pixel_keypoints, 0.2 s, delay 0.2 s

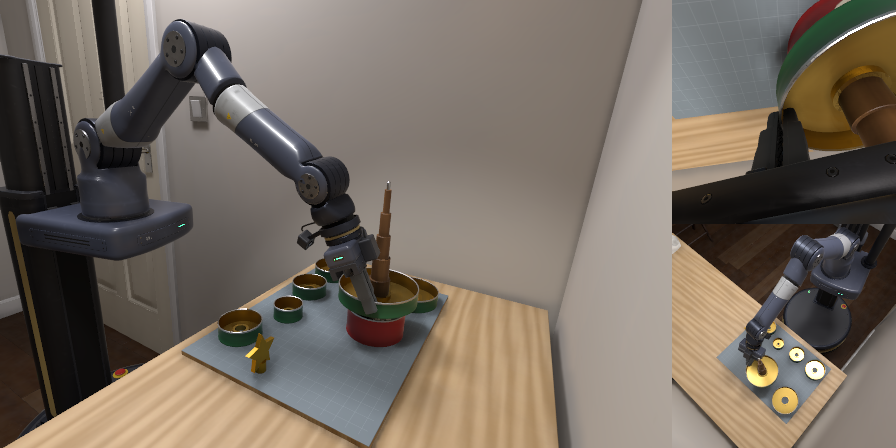R 58 137 592, 36 92 13, 29 -25 92, 3. Camera 1177, 6 -96 -28

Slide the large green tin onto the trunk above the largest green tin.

R507515497530619485534604509
